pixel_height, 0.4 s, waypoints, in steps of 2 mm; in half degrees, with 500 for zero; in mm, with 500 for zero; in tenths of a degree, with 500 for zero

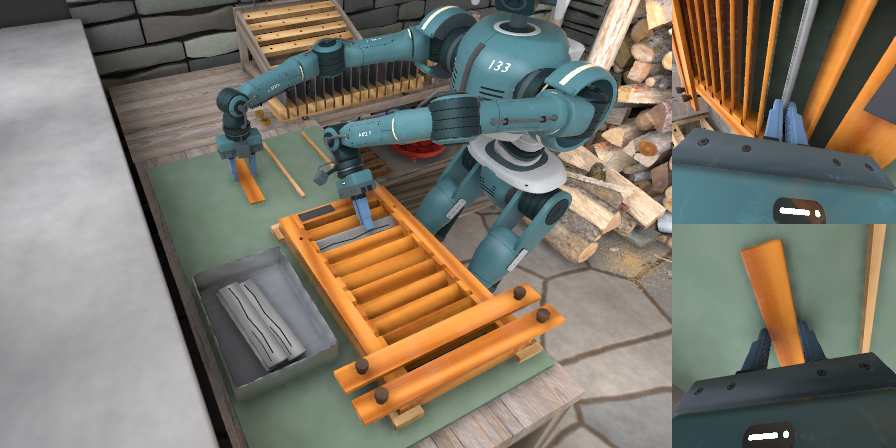R -250 720 1037, 1 100 -1, 91 -1 40, 39. L 71 697 802, 30 77 -57, -36 64 68, 6. Base. Camera 1544, 0 66 76, 100 0 0

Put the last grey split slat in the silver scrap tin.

R243167422500500500490 L362211435500500500494 B500500500
